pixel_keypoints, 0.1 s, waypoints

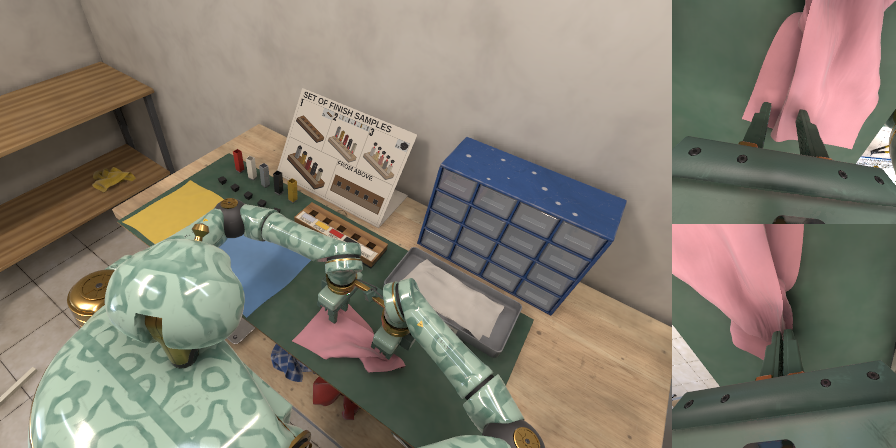R 123 293 912, -4 70 72, 61 -55 57, 2. L 6 218 976, -4 70 72, -61 55 -57, 33. Base. Camera 884, 5 -69 -72

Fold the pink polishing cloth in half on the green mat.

R559647500548694498555680502 L504588501495642502508619502 B500500500
